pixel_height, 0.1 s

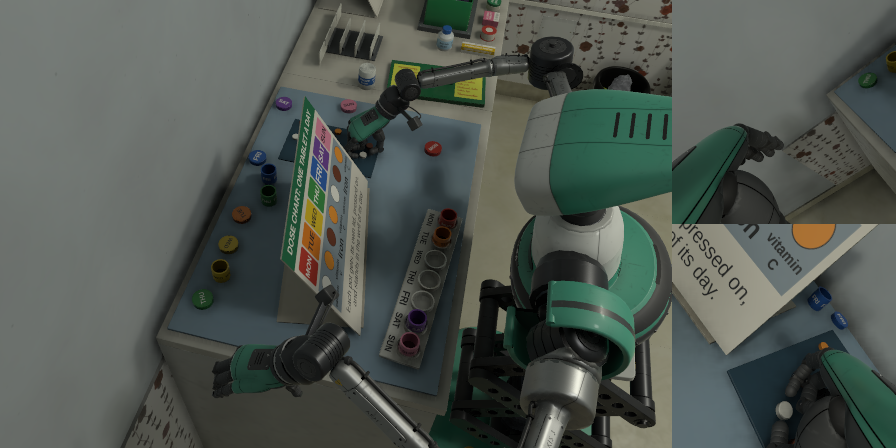R 96 1160 1103, 1 100 0, -95 1 -30, 16, tips 17 25 106, 17 68 107, 6 44 74, -10 40 66, -22 39 60. L -97 960 412, 0 100 0, 97 0 -25, 96, tips 15 12 123, 21 -106 124, 4 -106 125, -13 -107 122, -28 -104 102. Base. Camera 1172, 2 79 61, 100 -2 0

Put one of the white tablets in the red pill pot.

R362156009500500500501t500500500i500500500m501500500r500500500l500500500 L260381212 B500500500
